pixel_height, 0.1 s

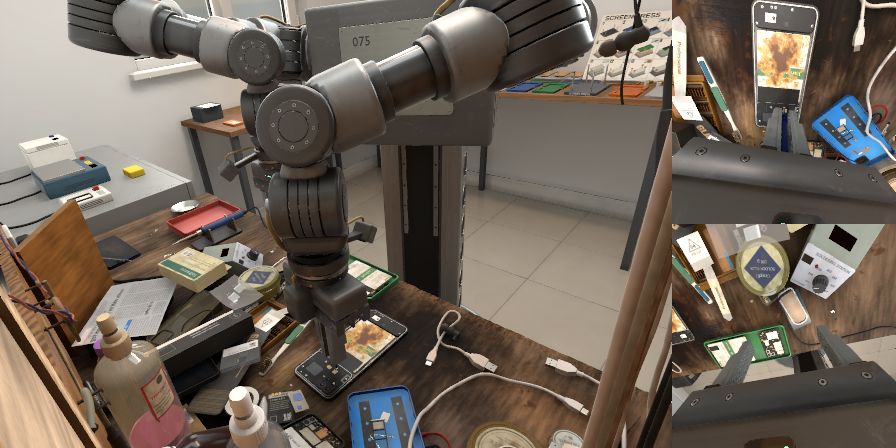R -120 333 637, 0 100 0, -69 0 73, 88. L -47 382 380, 0 100 -1, 58 0 -81, 8. Base. Camera 425, -5 47 88, 99 11 0

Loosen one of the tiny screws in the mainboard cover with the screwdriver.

R290226092 L333349041502475500492 B500500500
